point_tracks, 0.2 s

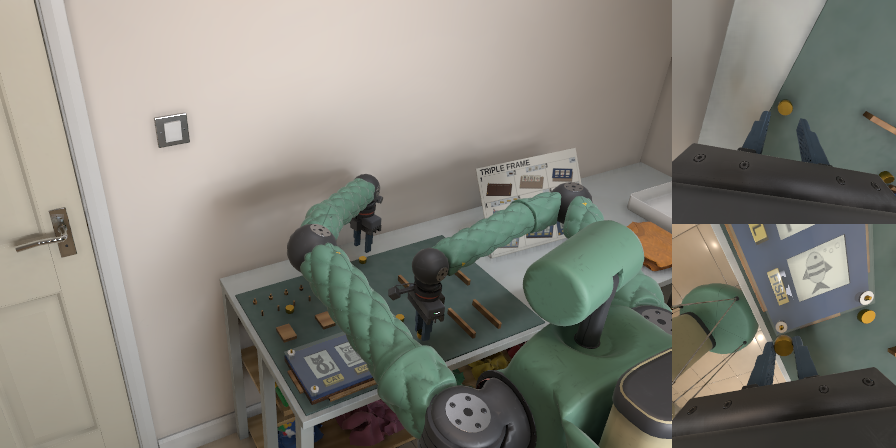R 224 278 1602, -1 85 53, -34 -50 79, 25. L 85 68 1990, -2 85 53, 67 41 -62, 38. Base. Camera 1188, 1 -85 -53
0: (425.8, 293.9, 1.539)
1: (425.6, 336.2, 1.584)
2: (417.6, 325.0, 1.620)
10: (363.3, 212.2, 1.926)
11: (368.0, 248.1, 1.972)
12: (355.4, 240.4, 2.008)
base: (0.000, 0.000, 0.000)

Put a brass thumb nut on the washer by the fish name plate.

0: (425.8, 293.9, 1.539)
1: (424.7, 334.9, 1.588)
2: (418.5, 326.1, 1.616)
10: (362.9, 218.4, 1.937)
11: (367.6, 254.0, 1.983)
12: (355.1, 246.2, 2.019)
